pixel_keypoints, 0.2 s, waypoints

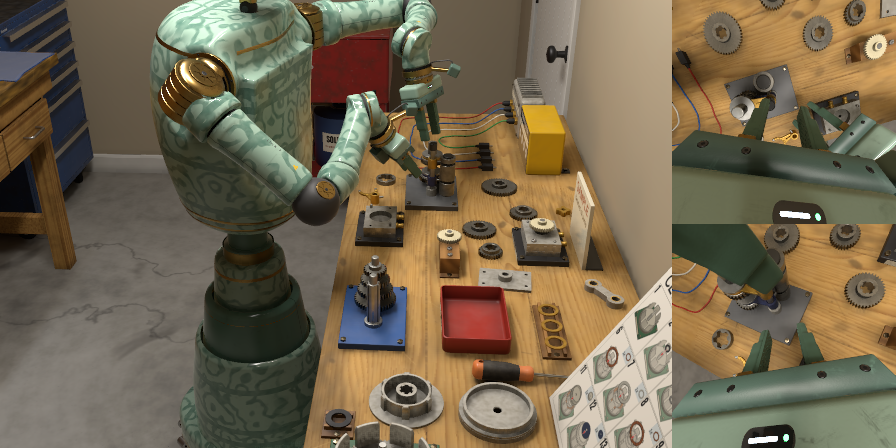R 172 -128 1849, 54 54 64, 49 42 -77, 36. L 217 -211 1843, 23 92 32, -58 40 -71, 40. Base. Camera 893, -2 -88 -48

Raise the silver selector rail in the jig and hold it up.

R547372514566412514579425514 L586289508591370508603356511 B500500500
